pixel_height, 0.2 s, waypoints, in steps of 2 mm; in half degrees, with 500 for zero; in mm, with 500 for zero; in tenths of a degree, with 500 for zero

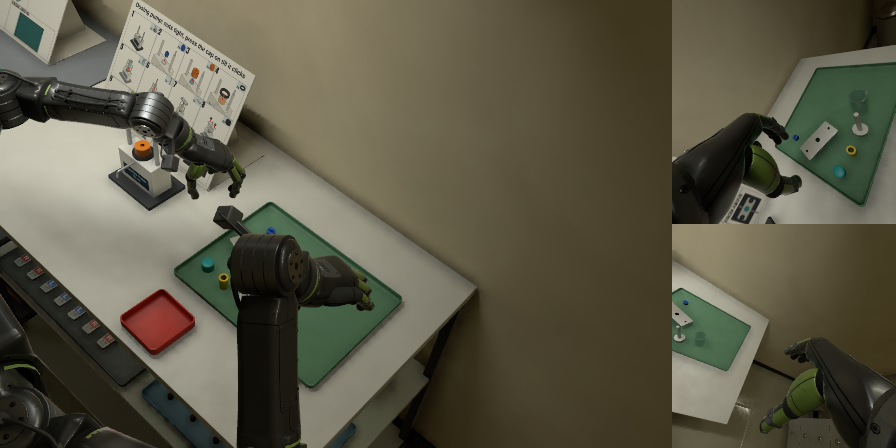R 61 790 557, 0 100 0, 76 0 65, 96, tips 15 -12 123, 21 106 124, 4 106 125, -13 107 122, -28 104 102. L -130 1017 993, 0 100 0, -96 0 -27, 58, tips 15 -10 124, 24 -83 125, 7 -83 125, -10 -40 66, -22 -39 60. Base. Camera 2017, 8 74 67, 99 -11 0

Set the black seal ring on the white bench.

R315311613500500500500 L197171507500500500501t500501500i500500500m500500499r500500500l501500500 B500500500
